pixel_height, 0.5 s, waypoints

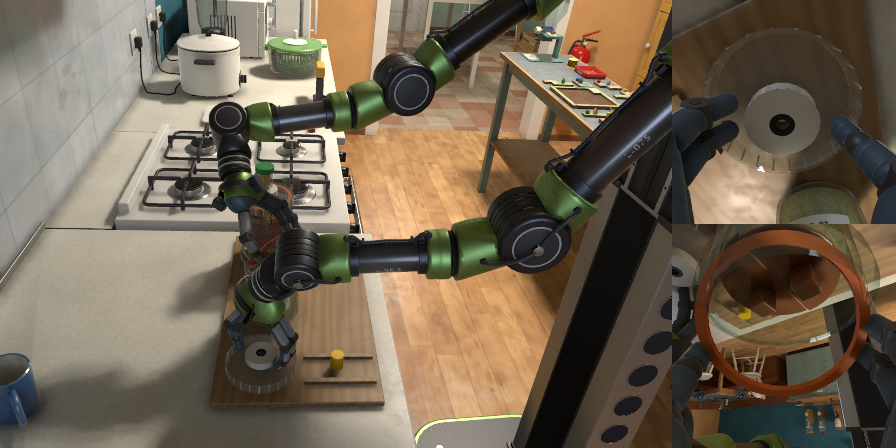R -77 588 875, 56 80 -22, 36 0 93, 110, tips 0 -64 145, 12 65 146, -12 61 147. L -93 724 729, 0 100 0, -92 0 40, 68, tips 0 43 145, 12 -41 146, -12 -42 146. Base. Camera 774, 3 53 85, 100 -6 0

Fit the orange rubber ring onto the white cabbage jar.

R276241187500500500485t500506501i500493501m500499500 L259333091500500500501t500500500i500500500m500500500 B500500500
